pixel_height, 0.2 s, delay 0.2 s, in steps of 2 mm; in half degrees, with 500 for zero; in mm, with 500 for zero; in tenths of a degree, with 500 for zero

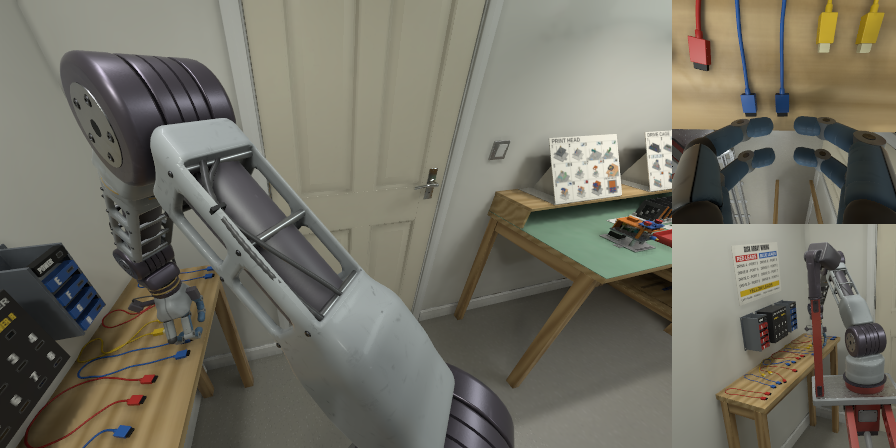R -373 557 397, 8 100 3, -29 0 96, 19, tips 18 -18 131, 18 18 131, -18 18 130, -18 -18 130. Base. Camera 1414, 0 51 86, 100 0 0

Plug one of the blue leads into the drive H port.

R183334421500501500500t500500500i500500500m500500500r500500499
